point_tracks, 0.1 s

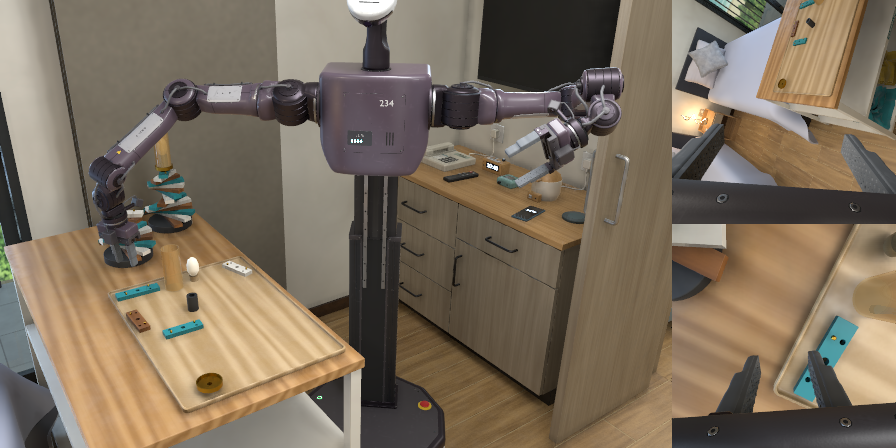R -598 101 1873, 7 86 51, 89 18 -41, 44. L 397 -125 1438, -86 50 12, 39 49 78, 110. Base. Camera 951, 0 -91 -41
0: (115.4, 222.4, 1.811)
1: (117.0, 256.2, 1.886)
2: (134.1, 260.7, 1.859)
10: (565.1, 137.8, 1.423)
11: (521.1, 182.0, 1.488)
12: (510.4, 149.0, 1.387)
base: (0.000, 0.000, 0.000)

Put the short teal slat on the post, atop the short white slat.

0: (114.4, 226.7, 1.803)
1: (117.0, 260.4, 1.879)
2: (131.5, 266.4, 1.845)
10: (565.2, 137.9, 1.423)
11: (521.1, 182.1, 1.488)
12: (510.4, 149.1, 1.387)
